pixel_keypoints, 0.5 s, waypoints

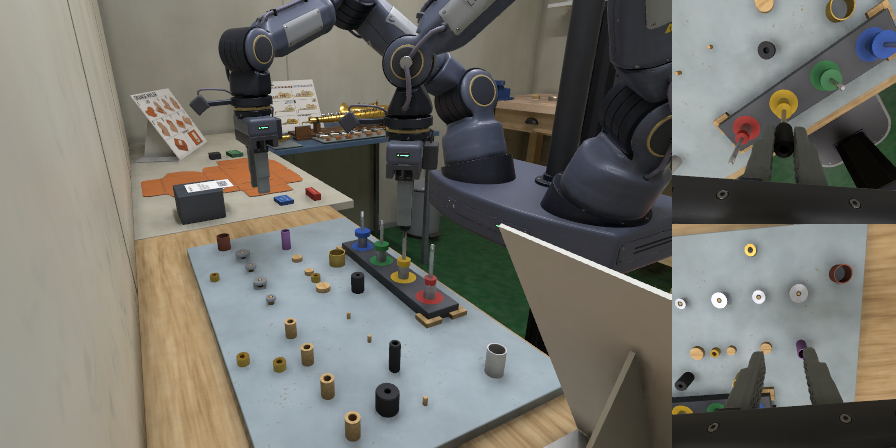R -138 -74 759, 3 93 37, -43 -32 84, 35. L 108 -14 653, 3 93 37, 25 -37 90, 16. Base. Camera 1174, -3 -93 -37

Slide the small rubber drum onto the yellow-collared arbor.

R417337500 L569402518567507513566519521 B500500500
